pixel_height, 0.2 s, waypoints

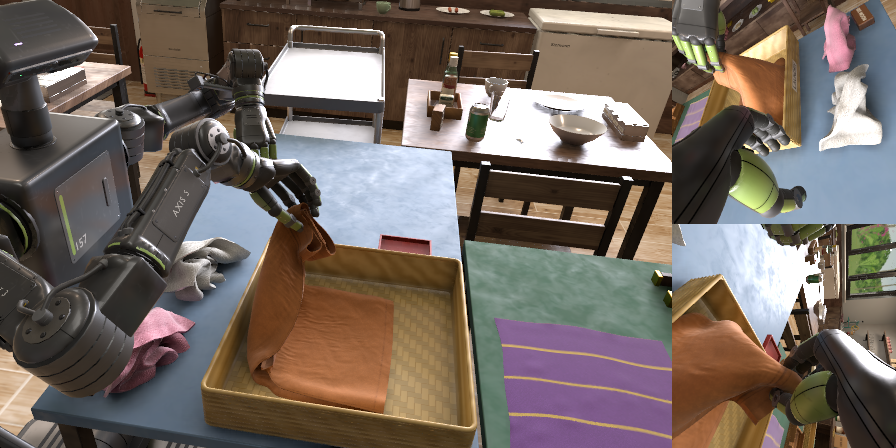R -38 456 750, 62 78 -12, 20 -1 98, 7, tips 17 39 123, 21 62 126, 4 61 125, -13 56 122, -27 58 109. L -157 498 993, 0 100 1, -26 -1 97, 52, tips 15 -14 124, 21 -80 125, 4 -80 125, -12 -81 122, -28 -83 109. Base. Camera 667, 3 52 85, 100 -5 0

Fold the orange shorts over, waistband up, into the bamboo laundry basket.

R314239179502500509493t500515494i499488496m500496498r500501500l499501500 L247175169500499500499t500500500i500500500m500500500r500500500l500500500 B500500500
